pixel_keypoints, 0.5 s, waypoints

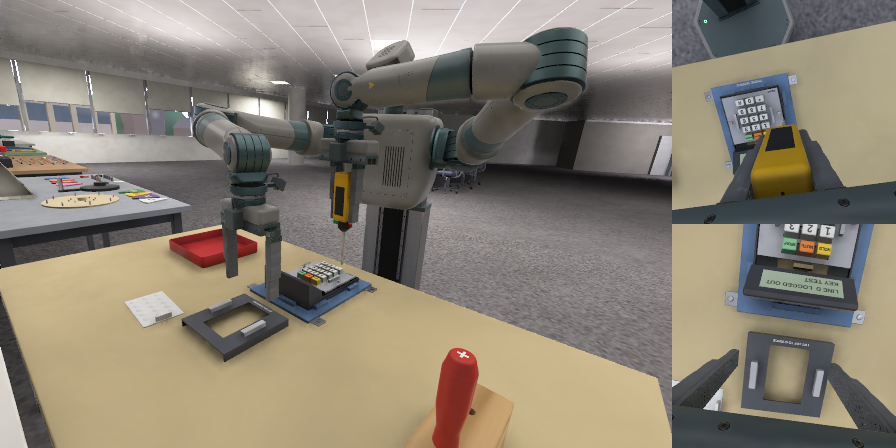R -175 119 640, -5 96 27, 77 21 -61, 126. L 19 -20 706, -5 96 27, 74 22 -64, 42. Base. Camera 376, 5 -96 -27

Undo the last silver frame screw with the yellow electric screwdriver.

R454473606436539587474563617 L541402292547504302524495303 B500500500
